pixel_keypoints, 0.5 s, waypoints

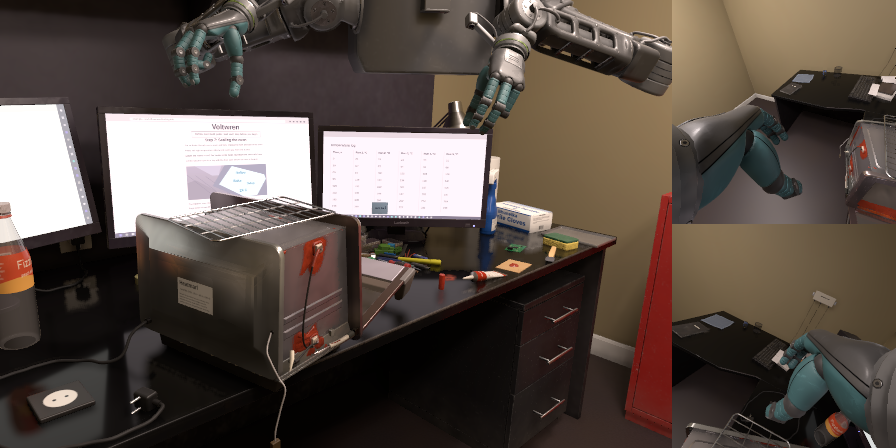R -198 -226 878, 0 100 -7, -68 -5 -73, 66, tips 15 6 124, 24 85 125, 6 88 125, -10 40 66. L 239 -177 943, -42 87 25, 0 -28 96, 66, tips 15 -6 124, 24 -85 125, 6 -88 125, -10 -41 67. Base. Camera 522, 2 -97 -26

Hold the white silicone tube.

R398255478407360416383331433t500514500i500486500m500484500r500500500 L693364540639426542642441564t499495500i500505500m500507500r500500499 B500500500
